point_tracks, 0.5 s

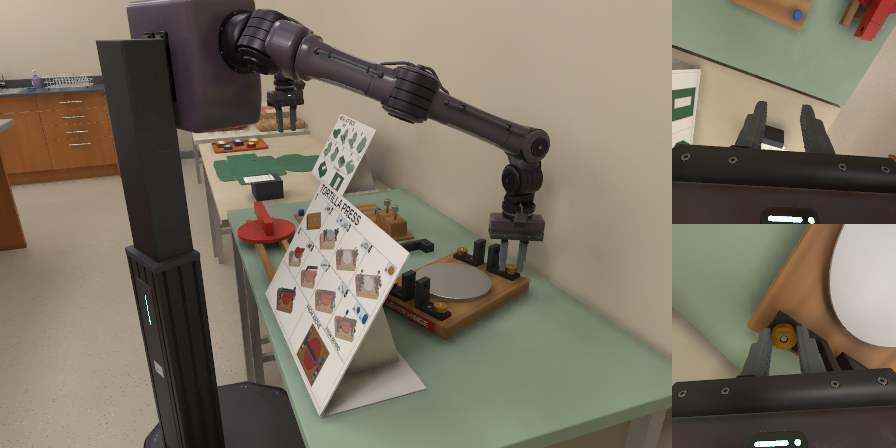R 403 96 1128, 2 93 37, -98 -5 18, 26. L -162 -317 1618, 2 93 37, -83 22 -51, 35. Base. Camera 1396, -2 -93 -37
0: (516.2, 215.8, 1.084)
1: (520.7, 265.2, 1.124)
2: (499.9, 263.9, 1.132)
10: (284.0, 89.5, 1.574)
11: (278.5, 127.9, 1.604)
12: (293.3, 126.0, 1.633)
base: (0.000, 0.000, 0.000)

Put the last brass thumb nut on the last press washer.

0: (517.0, 215.6, 1.084)
1: (513.6, 266.3, 1.119)
2: (508.3, 262.6, 1.137)
10: (284.2, 89.5, 1.574)
11: (278.7, 128.0, 1.604)
12: (293.5, 126.0, 1.633)
